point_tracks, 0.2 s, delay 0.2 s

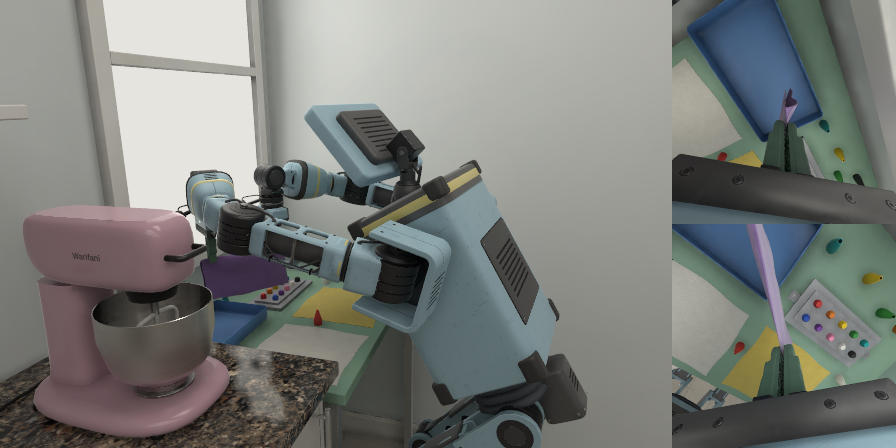R -179 67 1437, 4 97 24, -51 -19 84, 3. L -341 94 1348, 3 97 24, -51 -19 84, 3. Base. Camera 609, -3 -97 -24
0: (270.9, 206.0, 1.407)
1: (275.5, 246.9, 1.427)
2: (272.4, 245.1, 1.446)
10: (207.2, 214.6, 1.319)
11: (210.0, 256.0, 1.358)
12: (212.4, 258.1, 1.339)
base: (0.000, 0.000, 0.000)

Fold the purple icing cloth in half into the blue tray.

0: (271.2, 206.0, 1.408)
1: (275.9, 246.9, 1.426)
2: (272.3, 244.9, 1.448)
10: (207.3, 214.5, 1.320)
11: (210.0, 255.7, 1.359)
12: (212.7, 258.1, 1.338)
base: (-0.001, 0.001, 0.130)
